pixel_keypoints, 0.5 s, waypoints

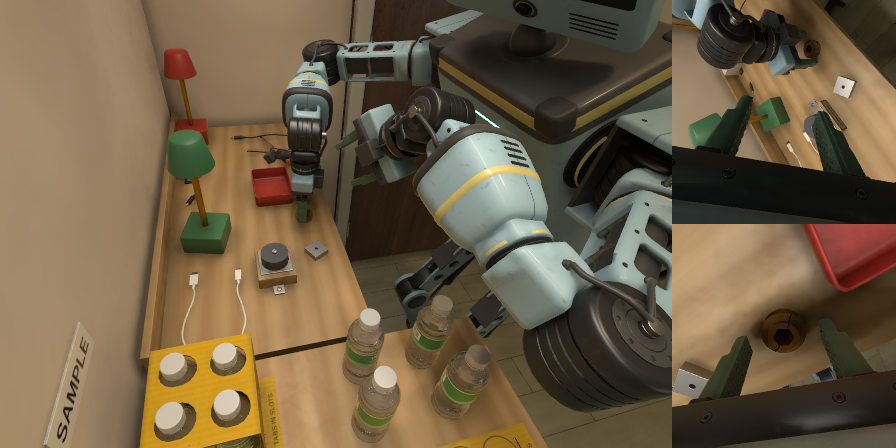R -81 -40 931, -7 74 67, 5 -67 74, 67. L 27 -110 658, -51 13 85, 40 91 10, 60. Base. Camera 631, 7 -74 -67

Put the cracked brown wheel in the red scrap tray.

R468424512465499511469466510 L557375500 B500500500
